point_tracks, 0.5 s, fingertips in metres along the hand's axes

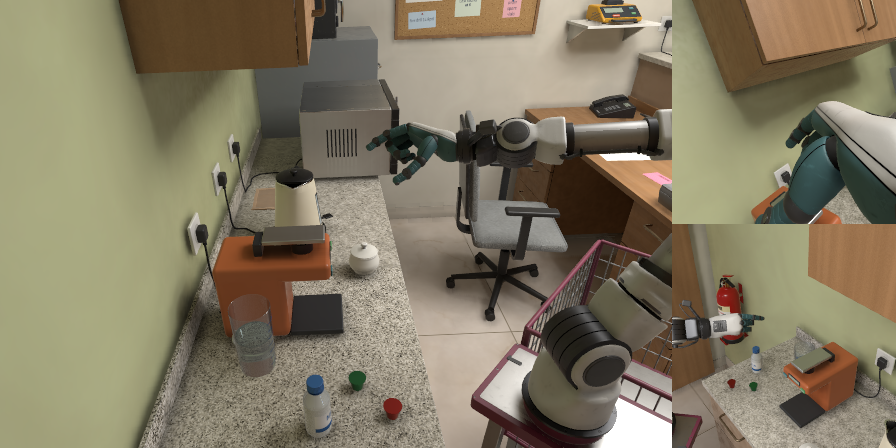R 94 -120 890, -84 55 1, -46 -71 52, 57, tips 15 -2 124, 15 95 125, 6 44 74, -10 40 66. Camera 812, -3 -86 -50
0: (436.8, 125.9, 0.889)
1: (395.1, 173.7, 0.870)
2: (374.2, 147.9, 0.911)
3 thumb: (0.015, -0.002, 0.124)
4 index: (0.015, 0.095, 0.125)
5 middle: (0.006, 0.044, 0.074)
6 ring: (-0.010, 0.040, 0.066)

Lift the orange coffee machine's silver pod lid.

0: (405.5, 164.6, 0.948)
1: (359.8, 206.2, 0.946)
2: (350.8, 182.9, 1.001)
3 thumb: (0.015, -0.003, 0.124)
4 index: (0.015, 0.096, 0.125)
5 middle: (0.006, 0.044, 0.075)
